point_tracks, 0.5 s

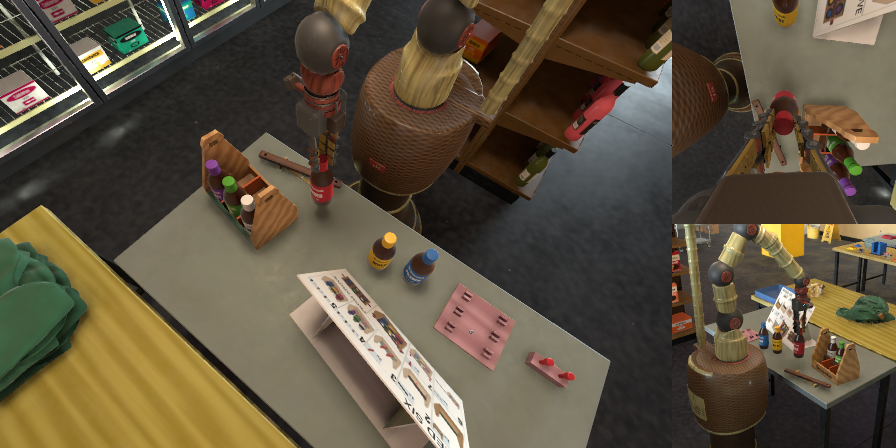R -34 -150 709, -5 44 89, -66 66 -36, 28. Base. Camera 812, 6 -44 -89
0: (320.6, 120.5, 0.602)
1: (327.2, 152.8, 0.718)
2: (313.2, 164.9, 0.700)
base: (0.000, 0.000, 0.000)

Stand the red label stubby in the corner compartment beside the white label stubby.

0: (267.6, 92.4, 0.574)
1: (278.7, 134.2, 0.685)
2: (271.9, 138.9, 0.678)
